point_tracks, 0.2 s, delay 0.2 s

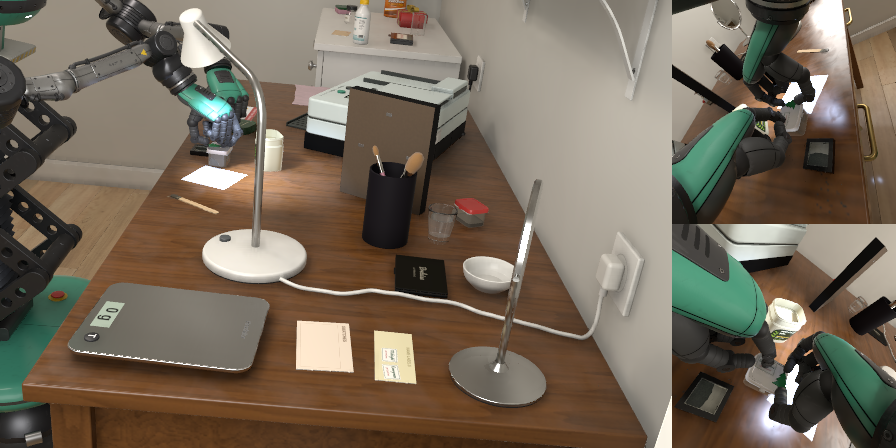R -242 -152 1495, -6 88 47, 99 12 -9, 12, tips 17 27 107, 17 64 109, 6 43 67, -10 41 60, -21 40 55. L -246 -190 1578, -7 94 33, -48 -32 82, 0, tips 33 -78 94, 29 -110 122, 6 -40 64, -10 -38 59, -22 -37 55. Base. Camera 529, 9 -91 -41
0: (213.4, 89.5, 1.439)
1: (206.8, 146.4, 1.496)
2: (222.1, 148.0, 1.493)
3: (0.017, 0.027, 0.107)
4: (0.017, 0.064, 0.109)
5: (0.006, 0.043, 0.067)
6: (-0.010, 0.041, 0.060)
7: (-0.021, 0.040, 0.055)
10: (219.8, 76.4, 1.539)
11: (217.2, 132.4, 1.586)
12: (220.5, 134.5, 1.570)
13: (0.033, -0.078, 0.094)
14: (0.029, -0.110, 0.122)
15: (0.006, -0.040, 0.064)
16: (-0.010, -0.038, 0.059)
17: (-0.022, -0.037, 0.055)
base: (0.000, 0.000, 0.000)

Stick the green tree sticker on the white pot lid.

0: (214.8, 91.9, 1.445)
1: (208.8, 148.6, 1.501)
2: (222.4, 149.9, 1.500)
3: (0.017, 0.029, 0.106)
4: (0.018, 0.060, 0.107)
7: (-0.021, 0.040, 0.054)
10: (219.9, 77.5, 1.539)
11: (217.1, 133.2, 1.588)
12: (220.5, 135.4, 1.571)
13: (0.032, -0.078, 0.095)
14: (0.028, -0.107, 0.122)
